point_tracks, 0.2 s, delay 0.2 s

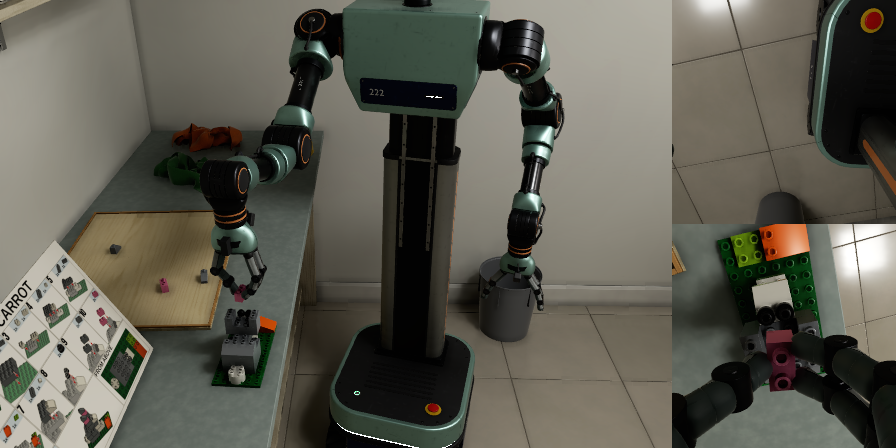R -185 125 1268, 5 88 48, 97 7 -24, 9, tips 0 -15 144, 12 12 146, -12 11 146. L 481 203 1766, 2 87 49, -95 -14 27, 126, tips 0 75 145, 12 -74 147, -12 -74 147. Base. Camera 1681, -2 -87 -49
0: (232.4, 233.9, 1.211)
1: (233.4, 286.4, 1.272)
2: (247.4, 287.8, 1.265)
3: (0.000, -0.015, 0.144)
4: (0.012, 0.012, 0.146)
5: (-0.012, 0.011, 0.146)
10: (516.9, 260.6, 1.707)
11: (484.3, 293.3, 1.786)
12: (539.4, 302.2, 1.746)
13: (0.000, 0.075, 0.145)
14: (0.012, -0.074, 0.147)
15: (-0.012, -0.074, 0.147)
base: (0.000, 0.000, 0.000)

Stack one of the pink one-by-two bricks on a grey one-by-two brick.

0: (242.8, 241.0, 1.201)
1: (245.9, 294.1, 1.261)
2: (256.0, 294.1, 1.258)
3: (0.000, 0.008, 0.132)
4: (0.012, -0.007, 0.138)
5: (-0.012, -0.007, 0.137)
10: (517.0, 260.6, 1.707)
11: (484.5, 293.3, 1.786)
12: (539.5, 302.3, 1.746)
